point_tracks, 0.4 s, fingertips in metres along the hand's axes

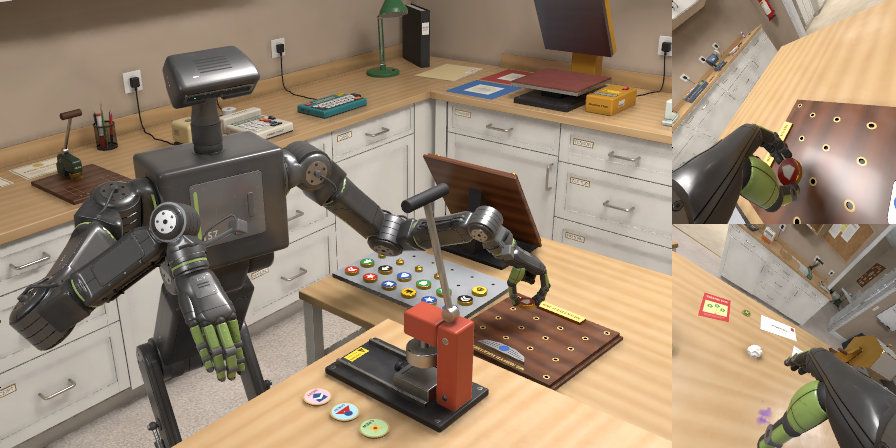R -185 207 1310, 3 92 40, 52 33 -79, 96, tips 15 -12 123, 21 106 124, 4 106 125, -13 107 122, -28 104 102. L 445 176 1886, 3 92 39, -99 9 -12, 33, tips 15 -20 124, 24 -68 125, 6 -68 125, -10 -43 56, -22 -42 51. Base. Camera 1822, -4 -92 -40
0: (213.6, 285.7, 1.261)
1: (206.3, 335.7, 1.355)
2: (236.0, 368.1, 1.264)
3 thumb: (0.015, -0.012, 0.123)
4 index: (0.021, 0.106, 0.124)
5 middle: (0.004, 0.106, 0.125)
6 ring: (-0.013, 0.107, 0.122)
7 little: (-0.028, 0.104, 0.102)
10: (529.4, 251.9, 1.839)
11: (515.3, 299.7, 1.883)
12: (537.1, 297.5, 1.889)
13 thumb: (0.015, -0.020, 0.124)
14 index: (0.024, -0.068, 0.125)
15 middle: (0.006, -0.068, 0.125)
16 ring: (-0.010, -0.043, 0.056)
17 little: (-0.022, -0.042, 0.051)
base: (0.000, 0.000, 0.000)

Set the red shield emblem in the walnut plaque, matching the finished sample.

0: (213.3, 285.7, 1.261)
1: (206.2, 335.7, 1.355)
2: (235.9, 368.1, 1.264)
10: (548.6, 263.2, 1.791)
11: (536.9, 311.7, 1.835)
12: (553.0, 310.1, 1.839)
13 thumb: (0.016, -0.035, 0.122)
14 index: (0.023, -0.062, 0.124)
15 middle: (0.006, -0.061, 0.123)
16 ring: (-0.010, -0.044, 0.055)
